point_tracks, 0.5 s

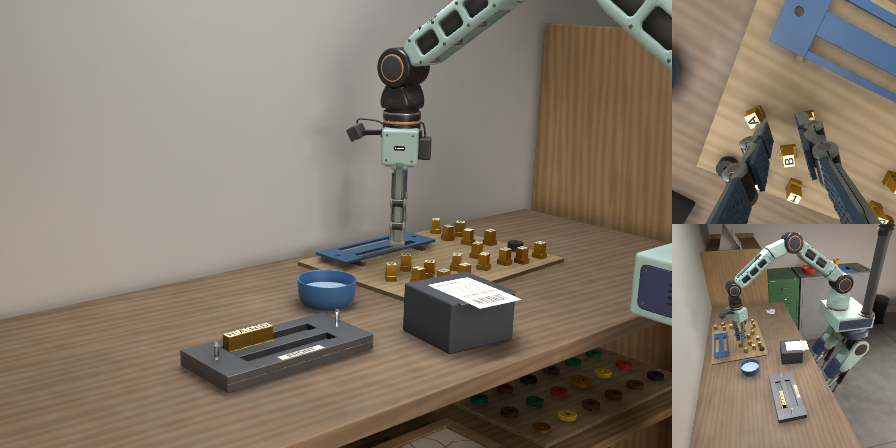R 107 12 1625, -2 97 24, 12 -24 96, 28. Base. Camera 1298, 2 -97 -25
0: (399.3, 161.5, 1.596)
1: (396.1, 233.6, 1.602)
2: (397.6, 226.6, 1.648)
base: (0.000, 0.000, 0.000)

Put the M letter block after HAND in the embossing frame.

0: (405.2, 168.5, 1.622)
1: (401.5, 239.4, 1.629)
2: (404.2, 232.4, 1.675)
